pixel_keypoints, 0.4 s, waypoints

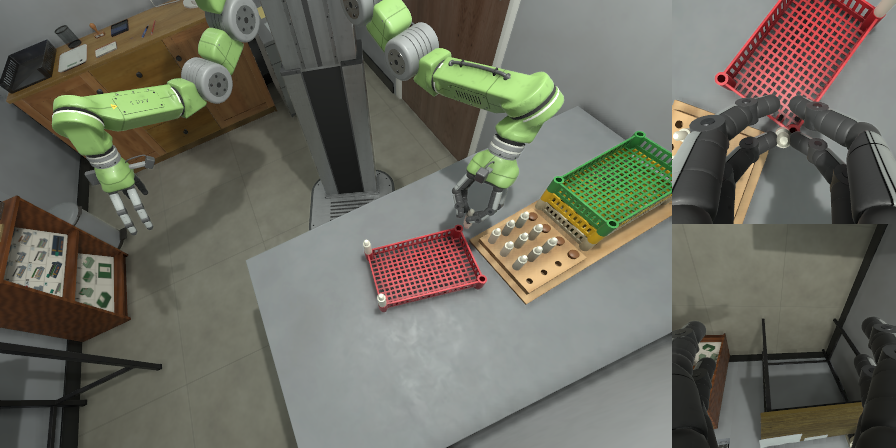R -517 -39 804, 1 69 72, 46 64 -62, 126, tips 18 -74 147, 18 74 147, -18 74 147, -18 -74 147. L 305 -26 702, -17 77 62, -70 -53 47, 7, tips 18 12 146, 18 -11 147, -18 -13 147, -18 13 147. Base. Camera 807, -18 -48 -86

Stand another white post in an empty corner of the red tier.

R279422500i500500500m500500500 L651414526619473528631485524t500500500i500500500m500505498r500495498 B500500500
